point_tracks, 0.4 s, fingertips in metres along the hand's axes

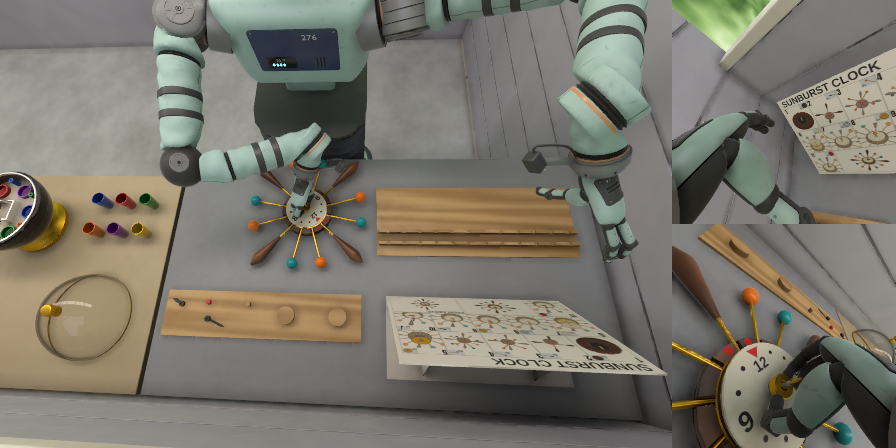R -84 -43 925, 6 36 93, -50 82 -28, 12, tips 14 21 90, 15 55 91, 5 37 61. L 370 2 531, 6 35 93, -57 -75 32, 81, tips 13 28 92, 18 -107 92, 4 -108 93. Base. Camera 1619, -6 -35 -93
0: (297.5, 187.3, 0.813)
1: (307.6, 202.5, 0.930)
2: (301.4, 212.0, 0.921)
3 thumb: (0.014, 0.021, 0.090)
4 index: (0.015, 0.055, 0.091)
5 middle: (0.005, 0.037, 0.061)
10: (627.2, 190.1, 0.419)
11: (545.2, 200.7, 0.547)
12: (596.2, 248.9, 0.514)
13 thumb: (0.013, 0.028, 0.092)
14 index: (0.018, -0.107, 0.092)
15 middle: (0.004, -0.108, 0.093)
base: (0.000, 0.000, 0.000)

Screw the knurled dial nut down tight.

0: (297.7, 187.1, 0.814)
1: (308.0, 205.2, 0.927)
2: (301.6, 208.7, 0.925)
3 thumb: (0.015, 0.026, 0.089)
4 index: (0.016, 0.049, 0.089)
5 middle: (0.005, 0.037, 0.057)
10: (627.5, 189.8, 0.419)
11: (545.4, 200.5, 0.547)
12: (596.4, 248.7, 0.514)
13 thumb: (0.013, 0.029, 0.092)
